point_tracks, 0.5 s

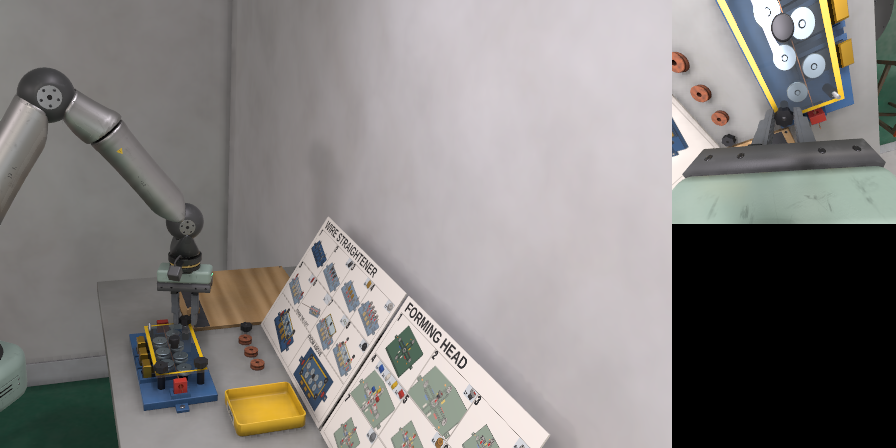R -327 204 1599, -6 94 34, -100 -5 -6, 27. Base. Camera 807, 7 -94 -33
0: (184.1, 266.4, 1.559)
1: (195.2, 317.7, 1.601)
2: (173.5, 316.8, 1.598)
base: (0.000, 0.000, 0.000)

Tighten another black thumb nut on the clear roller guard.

0: (184.7, 266.1, 1.560)
1: (191.4, 320.0, 1.590)
2: (178.3, 314.1, 1.611)
